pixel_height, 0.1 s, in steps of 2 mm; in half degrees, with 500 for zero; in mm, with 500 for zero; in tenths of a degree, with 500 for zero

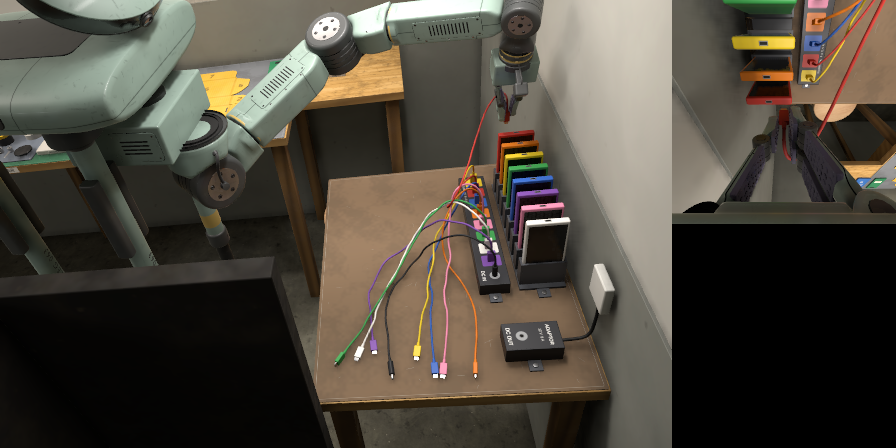R 270 670 1069, 0 96 28, -100 -1 4, 12. Base. Camera 1665, -10 66 75, 99 15 0

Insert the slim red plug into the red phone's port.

R513110491500500499488
